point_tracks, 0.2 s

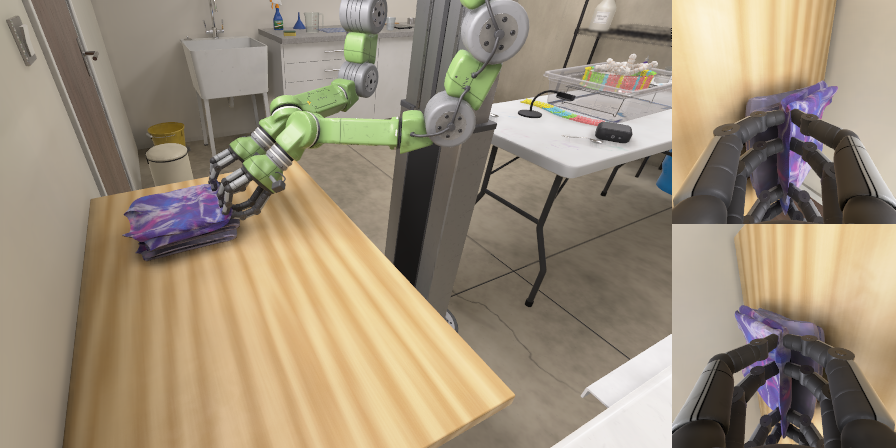R -299 -95 924, -71 70 5, 54 50 68, 1, tips 18 -11 144, 18 6 142, -18 5 142, -18 -12 145. L -244 -34 837, -71 71 5, -54 -50 -68, 2, tips 19 12 146, 18 -6 142, -18 -7 142, -18 11 145. Base. Camera 518, 1 -82 -57
0: (249.7, 151.4, 0.918)
1: (213.4, 183.0, 0.917)
2: (219.7, 187.7, 0.931)
3: (0.018, -0.011, 0.144)
4: (0.018, 0.006, 0.142)
5: (-0.018, 0.005, 0.142)
6: (-0.018, -0.012, 0.145)
10: (264.9, 170.8, 0.831)
11: (224.6, 205.6, 0.829)
12: (231.8, 210.8, 0.844)
13: (0.019, 0.012, 0.146)
14: (0.018, -0.006, 0.142)
15: (-0.018, -0.007, 0.142)
16: (-0.018, 0.011, 0.145)
base: (0.000, 0.000, 0.000)

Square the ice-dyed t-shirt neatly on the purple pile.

0: (250.5, 151.8, 0.919)
1: (214.4, 183.4, 0.919)
2: (220.4, 187.9, 0.932)
3: (0.018, 0.011, 0.132)
4: (0.018, -0.022, 0.125)
5: (-0.018, -0.023, 0.125)
6: (-0.018, 0.022, 0.124)
10: (265.7, 170.8, 0.832)
11: (225.8, 205.8, 0.830)
12: (232.2, 210.4, 0.844)
13: (0.019, -0.013, 0.132)
14: (0.018, 0.022, 0.125)
15: (-0.018, 0.021, 0.125)
16: (-0.018, -0.023, 0.123)
